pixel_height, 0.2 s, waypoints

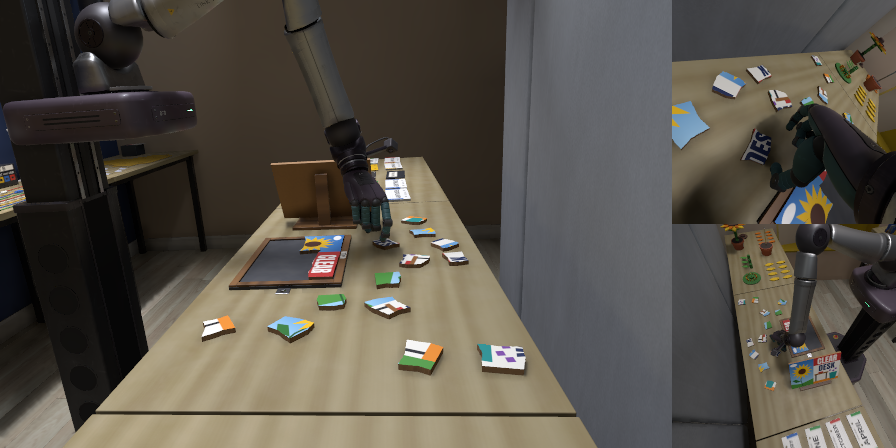R 60 288 903, -1 100 0, 34 0 -94, 38, tips 15 10 114, 15 83 115, 6 44 74, -10 40 66, -21 39 60. Base. Camera 319, -2 27 96, 100 7 0

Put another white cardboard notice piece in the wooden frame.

R411232031500482499499t500500500i500500500m500500498r500501499l500500500 B500500501
